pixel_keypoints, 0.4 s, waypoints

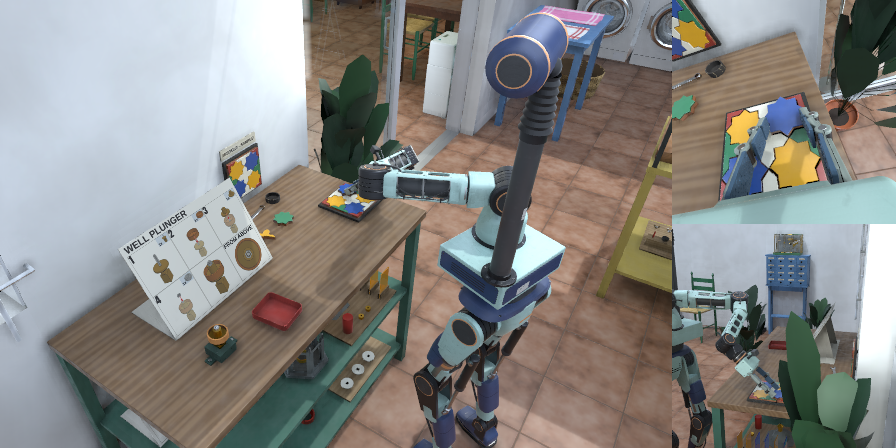R 68 -141 2002, -62 30 73, 55 -49 67, 54. Base. Camera 1153, 0 -80 -61

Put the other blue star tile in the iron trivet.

R538428501511453499523437504
